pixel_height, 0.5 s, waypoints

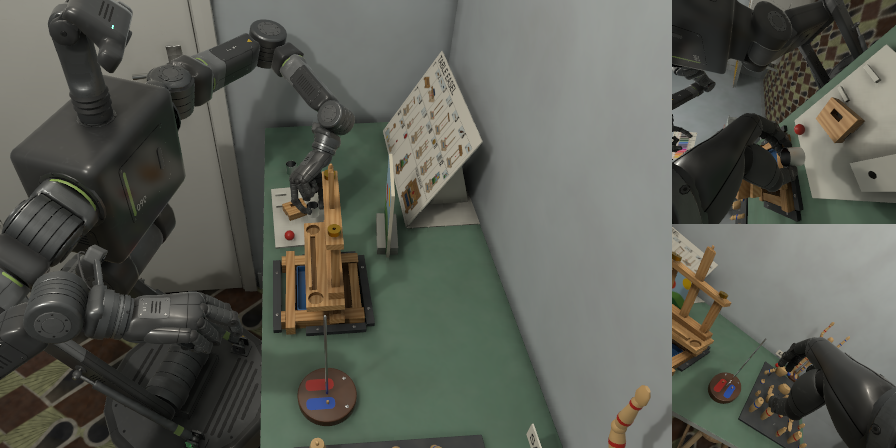R -184 710 474, 42 91 6, 89 -42 14, 46, tips 15 16 124, 24 77 125, 6 77 125, -10 40 66, -21 39 59. L -61 939 1004, 21 87 -44, 90 0 43, 22, tips 16 -25 125, 23 -65 125, 6 -60 125, -10 -42 56, -22 -42 51. Base. Camera 1021, 0 71 71, 100 0 0

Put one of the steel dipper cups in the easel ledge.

R213337311500500500499i500500500m500500500r500500500l500500500 L303207179497449494485t500486497i500506499m500507497r500499499l501501500 B500500500
